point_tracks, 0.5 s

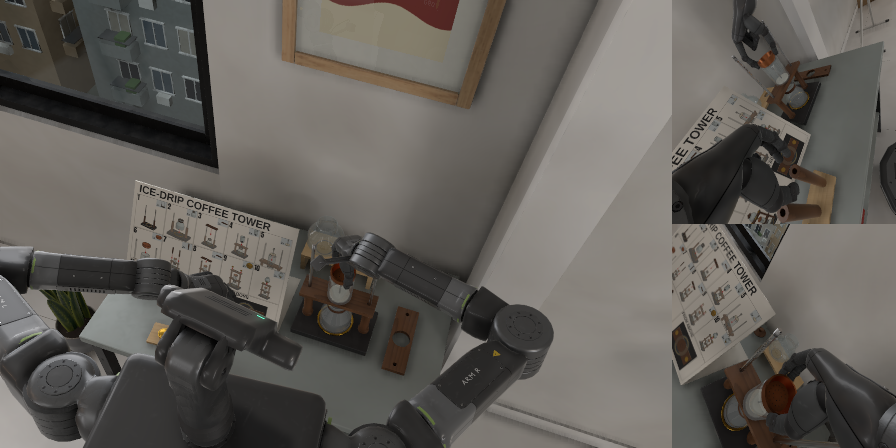R 17 109 1298, -8 64 76, -22 -76 62, 52, tips 15 13 124, 24 80 125, 6 80 125, -10 43 55, -22 42 51. L -273 201 1272, -9 64 77, -84 37 -40, 36, tips 15 -21 124, 24 -72 125, 6 -72 125, -10 -40 66, -21 -39 60. Base. Camera 2037, 9 -64 -76
0: (347.6, 238.0, 1.207)
1: (346.1, 284.0, 1.276)
2: (338.8, 258.5, 1.320)
3: (0.015, 0.013, 0.124)
4: (0.024, 0.080, 0.125)
5: (0.006, 0.080, 0.125)
6: (-0.010, 0.043, 0.055)
7: (-0.022, 0.042, 0.051)
10: (208.2, 283.6, 1.180)
11: (200.9, 318.9, 1.261)
12: (224.1, 308.1, 1.284)
13: (0.015, -0.021, 0.124)
14: (0.024, -0.072, 0.125)
15: (0.006, -0.072, 0.125)
16: (-0.010, -0.040, 0.066)
17: (-0.021, -0.039, 0.060)
base: (0.000, 0.000, 0.000)

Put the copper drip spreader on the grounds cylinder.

0: (347.1, 240.5, 1.213)
1: (344.9, 283.4, 1.287)
2: (339.2, 263.2, 1.322)
3: (0.016, 0.031, 0.122)
4: (0.023, 0.070, 0.124)
5: (0.006, 0.072, 0.123)
6: (-0.010, 0.044, 0.055)
7: (-0.021, 0.042, 0.051)
10: (208.2, 283.5, 1.181)
11: (200.9, 318.9, 1.261)
12: (224.2, 308.0, 1.284)
13: (0.015, -0.021, 0.125)
15: (0.006, -0.071, 0.125)
17: (-0.021, -0.040, 0.060)
